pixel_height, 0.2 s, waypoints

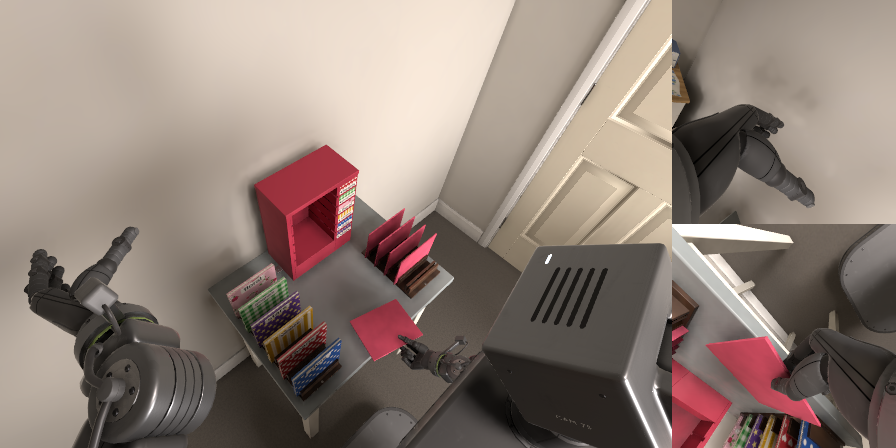R 228 1044 377, -77 0 63, 0 100 0, 0, tips 12 30 104, 17 42 105, 3 42 104, -8 33 51, -17 32 46. L -259 344 221, -19 12 97, 95 -21 22, 81, tips 13 10 103, 18 -89 104, 3 -89 105, -11 -90 102, -24 -88 86. Base. Camera 1076, 3 80 60, 100 -4 0

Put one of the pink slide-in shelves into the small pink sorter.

R383309072500484500501t504520492i500489495m501494496r500500500l500500500 L085246731 B500500500
